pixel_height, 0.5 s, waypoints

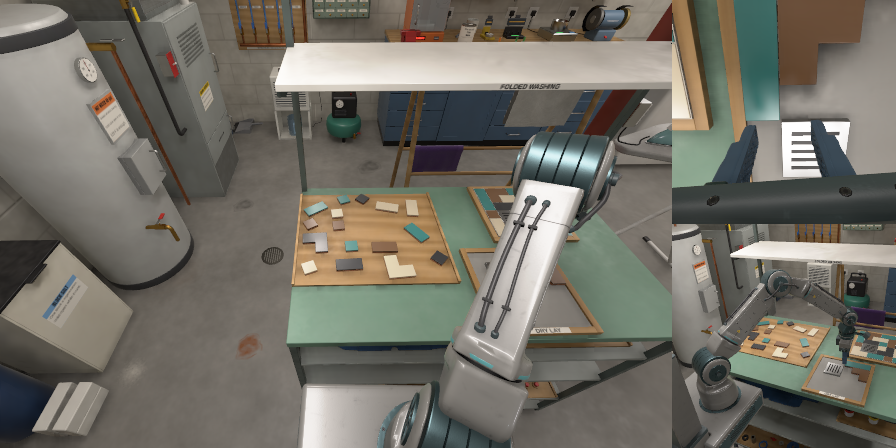R 528 651 511, 1 100 0, 10 0 -100, 48. Base. Camera 717, 0 72 69, 100 0 0

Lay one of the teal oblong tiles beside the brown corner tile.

R448233067500483498500 B500500500
